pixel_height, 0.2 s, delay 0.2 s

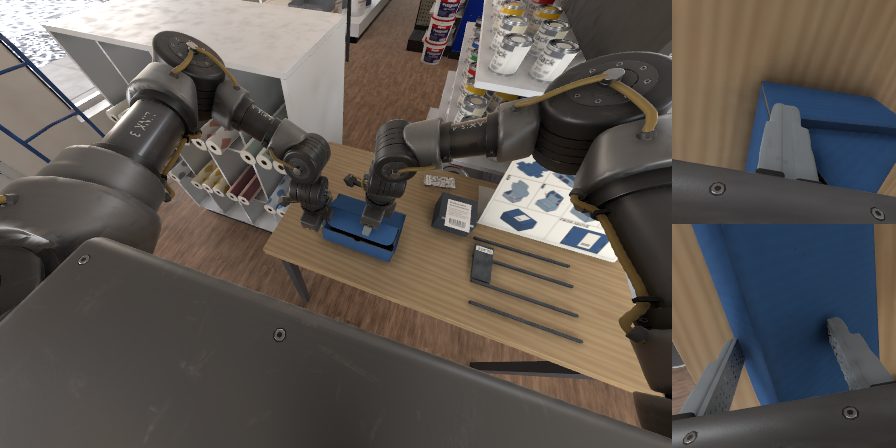R 102 549 356, -1 99 15, 38 -13 91, 69. L -45 595 378, 8 98 18, 37 -20 91, 0. Base. Camera 685, 0 85 53, 100 0 0

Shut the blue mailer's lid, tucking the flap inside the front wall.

R369223110500500500499 L321223084499500501500 B500500500
